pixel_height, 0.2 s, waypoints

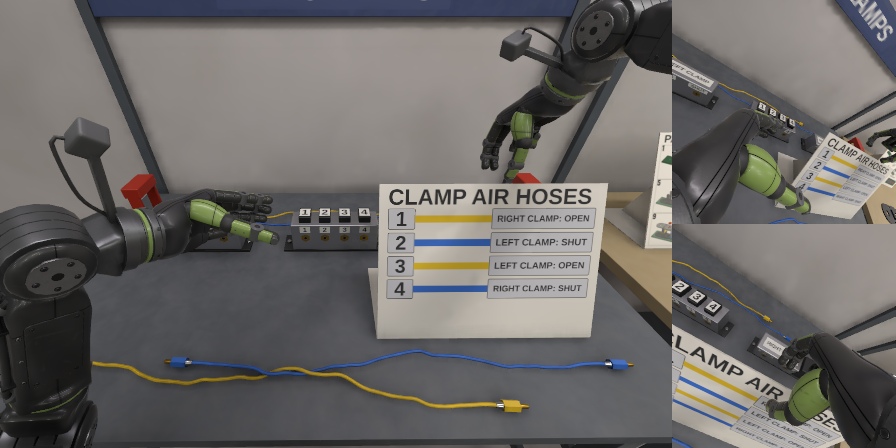R 289 233 470, -10 98 -20, 0 20 98, 51, tips 15 14 124, 24 80 125, 6 80 125, -10 40 66, -21 39 60. L -96 241 328, 93 31 20, 27 -19 -94, 96, tips 15 12 123, 21 -106 124, 4 -106 125, -13 -107 122, -28 -104 102. Base. Head 0 37. Camera 531, 0 61 79, 100 0 0

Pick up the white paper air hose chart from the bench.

R493183267500499500491t500505500i500495500m500496500l500500500 L266217291500500500500 B500500500
